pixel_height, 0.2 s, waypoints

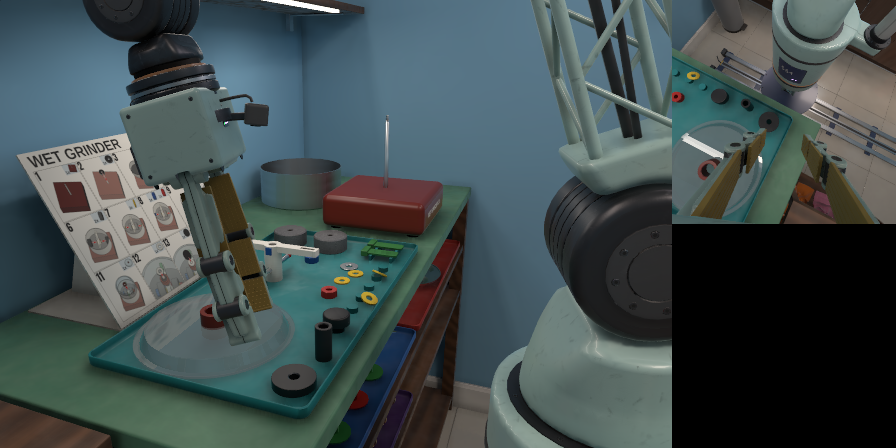R -101 274 542, 26 96 -6, -4 -5 -100, 70. Base. Camera 408, 0 31 95, 100 0 0

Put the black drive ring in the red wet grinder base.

R278318104504510490500 B500500500
